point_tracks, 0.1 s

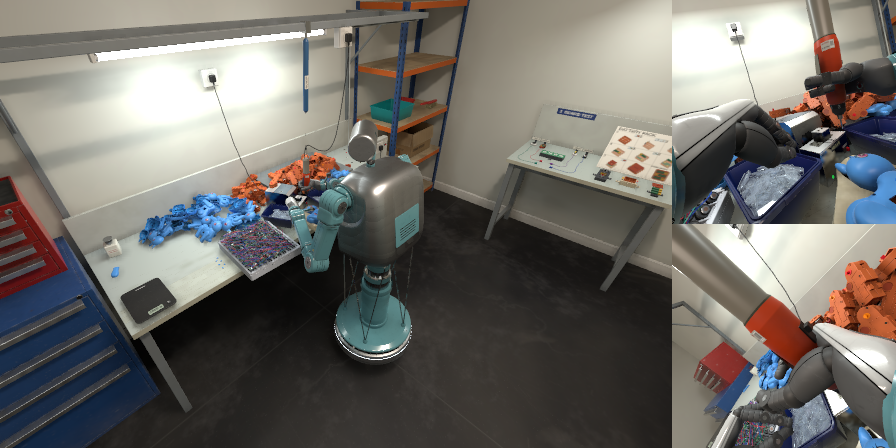R -216 -207 1836, -69 42 -58, -72 -40 56, 12, tips 22 7 123, 20 36 108, 6 31 74. L -234 -104 1826, 5 12 99, 60 79 -12, 0, tips 15 -41 124, 21 -51 126, 4 -49 124. Base. Camera 1110, -1 -81 -59
0: (312.6, 179.6, 1.906)
1: (299.0, 187.8, 1.827)
2: (295.4, 185.9, 1.845)
3: (0.022, 0.007, 0.123)
4: (0.020, 0.036, 0.108)
5: (0.006, 0.031, 0.074)
10: (289.9, 200.8, 1.707)
11: (294.8, 206.2, 1.825)
12: (292.8, 203.4, 1.827)
13: (0.015, -0.041, 0.124)
14: (0.021, -0.051, 0.126)
15: (0.004, -0.049, 0.124)
base: (0.000, 0.000, 0.000)

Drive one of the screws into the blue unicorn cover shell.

0: (309.8, 180.6, 1.917)
1: (296.3, 188.9, 1.838)
2: (292.6, 187.0, 1.856)
5: (0.006, 0.034, 0.065)
10: (289.9, 201.0, 1.707)
11: (294.9, 206.3, 1.825)
12: (292.8, 203.5, 1.827)
13: (0.015, -0.044, 0.123)
14: (0.021, -0.049, 0.125)
